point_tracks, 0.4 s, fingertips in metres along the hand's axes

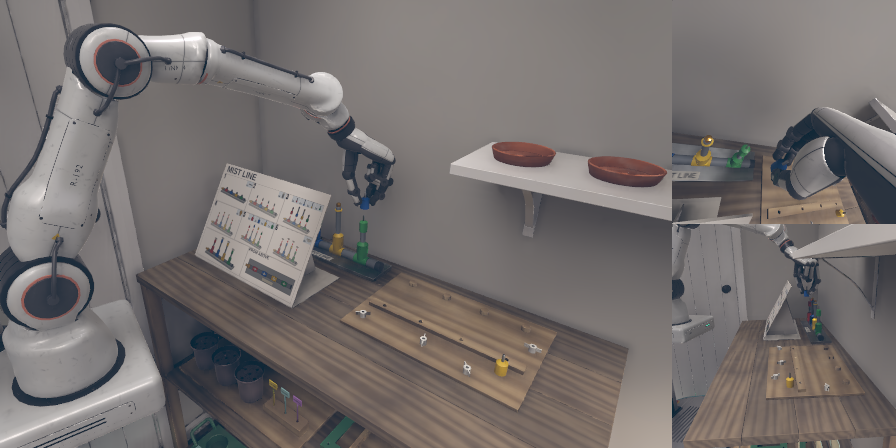R 74 -69 1082, -1 91 42, 90 -17 40, 14, tips 22 48 176, 34 81 178, 9 84 178, -15 61 79, -31 60 72. Base. Camera 639, 2 -91 -41
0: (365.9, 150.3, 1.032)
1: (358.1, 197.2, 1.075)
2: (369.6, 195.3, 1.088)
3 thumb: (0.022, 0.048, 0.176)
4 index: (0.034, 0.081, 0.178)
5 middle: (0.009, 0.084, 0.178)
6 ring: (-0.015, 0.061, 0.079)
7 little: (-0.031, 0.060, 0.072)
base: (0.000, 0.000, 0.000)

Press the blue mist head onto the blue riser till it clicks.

0: (343.0, 130.0, 1.088)
1: (338.5, 175.0, 1.134)
2: (345.2, 174.2, 1.141)
3 thumb: (0.023, 0.064, 0.171)
4 index: (0.032, 0.073, 0.175)
5 middle: (0.009, 0.075, 0.174)
